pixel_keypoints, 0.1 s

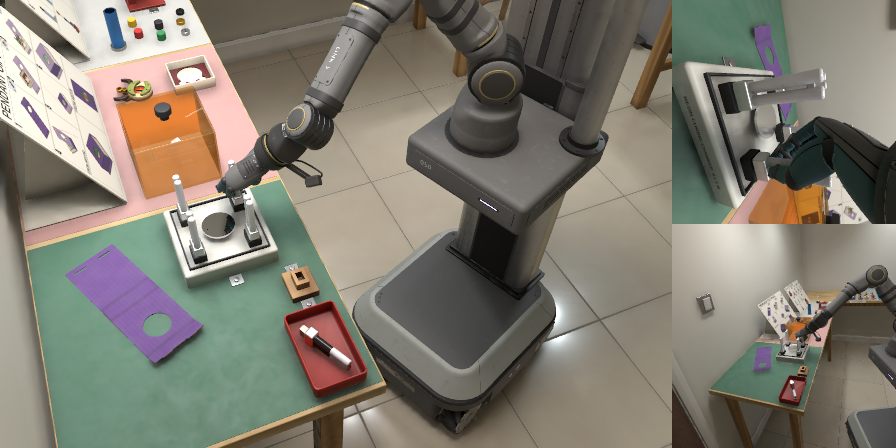R -186 -61 1288, -32 25 92, -83 38 -39, 3, tips 12 27 104, 17 44 105, 4 42 105. Base. Camera 1008, 1 -66 -75

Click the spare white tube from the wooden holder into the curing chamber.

R411416498403445498394450499t501503499i500498499m500500500 B500500500
